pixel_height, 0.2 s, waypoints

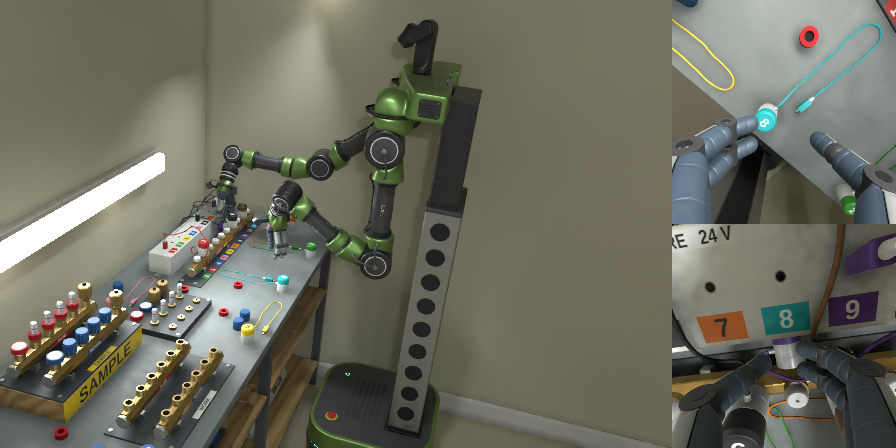R -323 1046 2263, 2 100 0, 30 0 96, 23, tips 0 -21 145, 12 20 146, -12 19 147. L -101 976 1887, 0 100 0, -44 0 90, 49, tips 0 34 145, 12 -32 146, -12 -33 146. Base. Camera 1119, 4 41 91, 99 -10 0

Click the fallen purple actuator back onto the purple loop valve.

R224218063500500500526t500486500i500515500m500512500 L274249143500500500501t500500500i500500500m500500500 B500500500
